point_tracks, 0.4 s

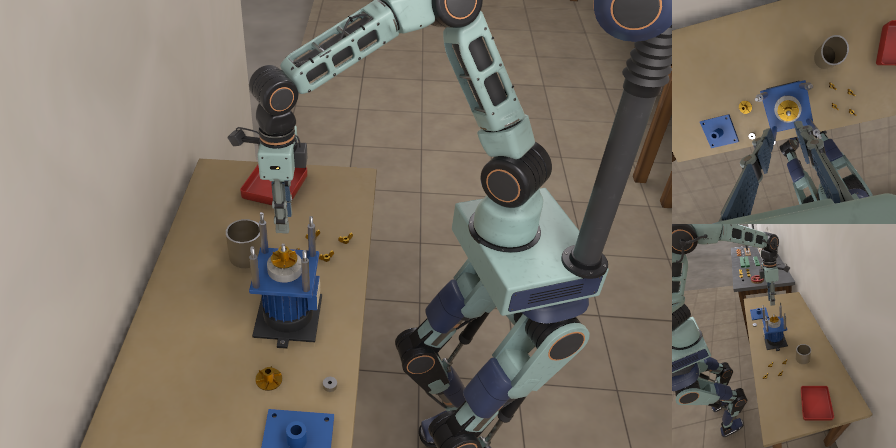R -103 -17 1367, 1 75 67, 6 -66 74, 38. Base. Camera 1212, 0 -75 -66
0: (278.6, 165.1, 1.288)
1: (280.7, 224.2, 1.346)
2: (284.3, 204.8, 1.389)
base: (0.000, 0.000, 0.000)

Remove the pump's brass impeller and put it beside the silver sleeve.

0: (278.1, 191.6, 1.346)
1: (279.7, 247.0, 1.404)
2: (283.9, 227.6, 1.447)
